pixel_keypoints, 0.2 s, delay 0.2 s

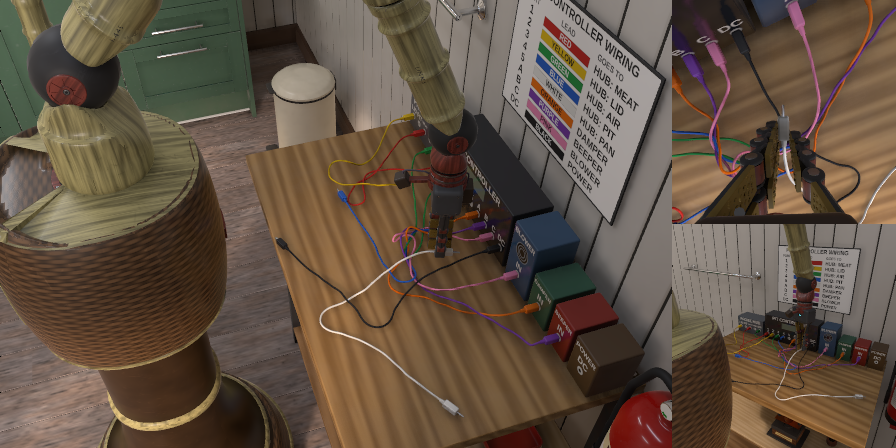R 202 41 1345, 3 71 71, -7 71 -70, 12. Base. Camera 1088, -3 -70 -71

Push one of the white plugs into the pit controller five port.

R599404564594466557596476563 B500500500
